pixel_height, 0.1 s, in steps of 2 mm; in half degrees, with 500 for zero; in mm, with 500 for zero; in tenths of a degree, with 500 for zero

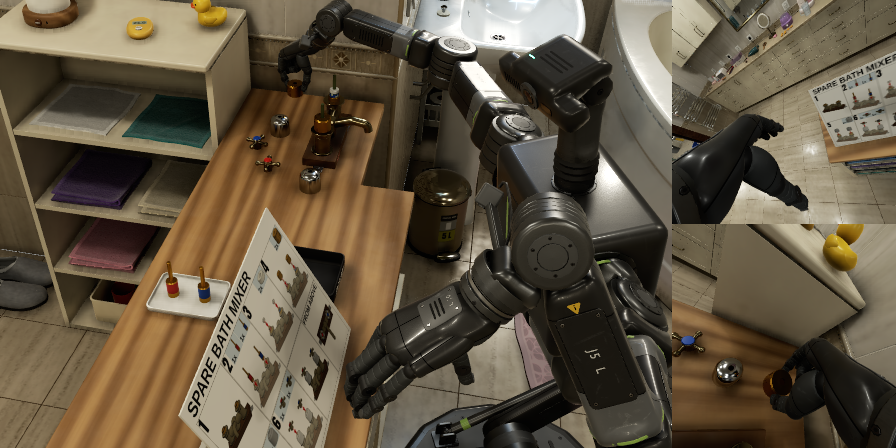R -83 938 1685, 0 100 -1, -86 1 50, 20, tips 14 21 124, 15 67 125, 7 45 62, -10 42 56, -22 42 51. L 92 623 500, 0 100 0, 99 0 16, 96, tips 15 12 123, 21 -106 124, 4 -106 125, -13 -107 122, -28 -104 102. Base. Camera 1838, 1 64 77, 100 -2 0

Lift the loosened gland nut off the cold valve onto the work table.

R284094432501516500485t502524494i504476492m500500500r500500500l501500500 L410381607 B500500500
